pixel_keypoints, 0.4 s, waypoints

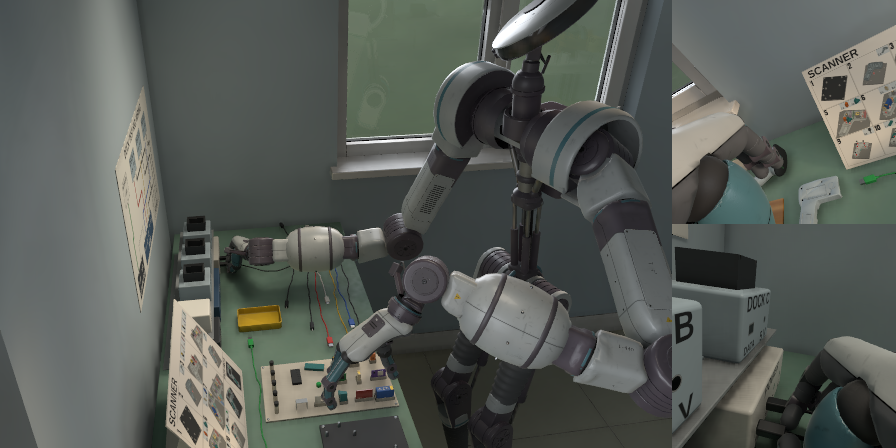R -369 142 2155, -49 65 59, -9 -70 70, 0, tips 22 45 133, 27 71 136, 9 54 81. L 49 309 1213, -1 87 48, 89 -21 40, 119, tips 21 14 152, 30 -130 154, 6 -130 154. Base. Camera 1911, 1 -87 -49

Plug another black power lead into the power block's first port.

R407527500t500499500i500501500m500500502 L525664500554720500492754500t500500500 B500500501
